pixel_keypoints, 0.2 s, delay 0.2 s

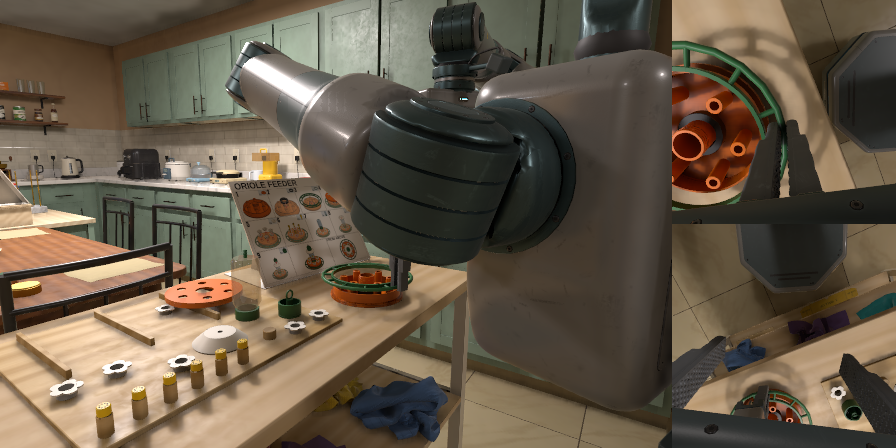R 189 -49 678, 0 99 17, -92 7 -38, 128. L 139 132 891, 0 99 17, 62 13 -78, 8. Base. Camera 1154, 0 -99 -17

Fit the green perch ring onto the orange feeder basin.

R615346500646453500574458500 L563526506565608510558604503 B500500500
